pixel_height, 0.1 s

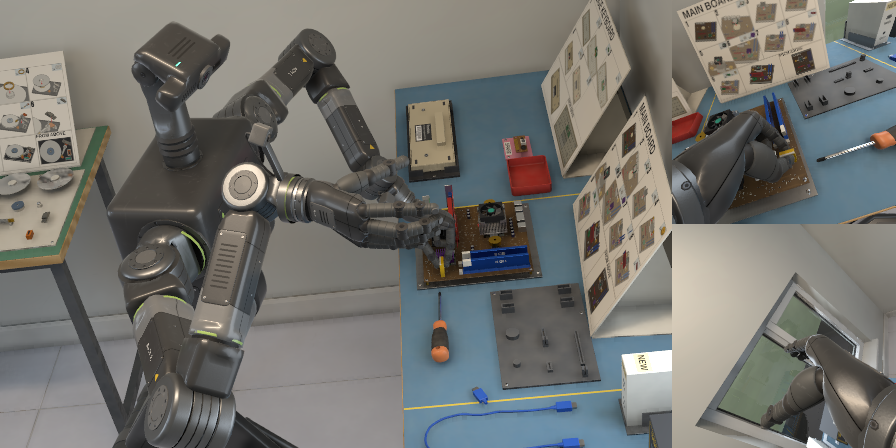R -25 783 1126, 97 -1 26, 26 5 -96, 96, tips 15 -12 123, 21 106 124, 4 106 125, -13 107 122, -28 104 102. L -4 1386 1718, 5 93 -35, -100 3 -4, 0, tips 16 -37 123, 17 -53 125, 7 -45 63, -10 -43 56, -22 -41 51. Base. Camera 1435, -10 59 80, 99 16 0

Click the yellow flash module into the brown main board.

R415186652500500500500 L441264039500500501501t504468484i506533479m500500500r500500499l500500499 B500500500
